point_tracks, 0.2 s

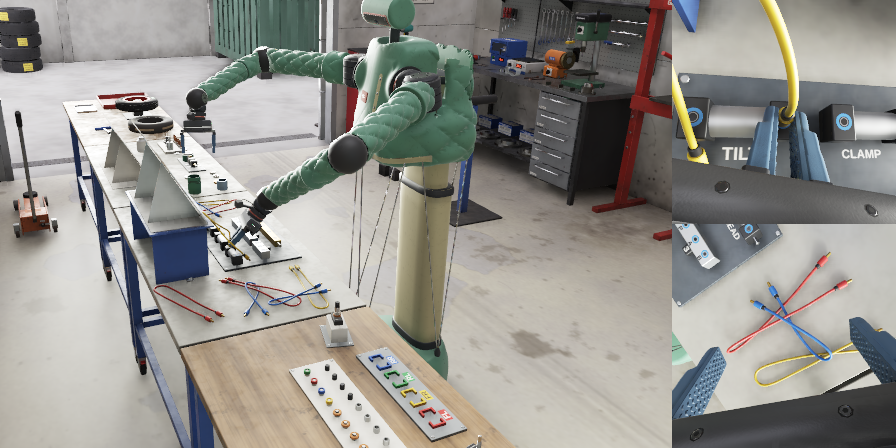R -560 -300 2722, 2 100 7, -99 3 -11, 110. L -373 65 2401, -65 75 13, -27 -38 88, 12. Base. Camera 1866, 2 -92 -38
0: (196.6, 119.7, 2.714)
1: (213.8, 149.1, 2.729)
2: (181.4, 149.6, 2.715)
10: (252.5, 215.9, 2.386)
11: (230.9, 239.3, 2.415)
12: (232.1, 242.9, 2.387)
base: (0.000, 0.000, 0.000)

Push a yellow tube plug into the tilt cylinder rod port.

0: (196.9, 119.5, 2.715)
1: (214.1, 148.8, 2.730)
2: (181.7, 149.4, 2.716)
10: (252.4, 215.1, 2.385)
11: (231.0, 239.0, 2.409)
12: (231.7, 241.3, 2.392)
base: (0.000, 0.000, 0.001)
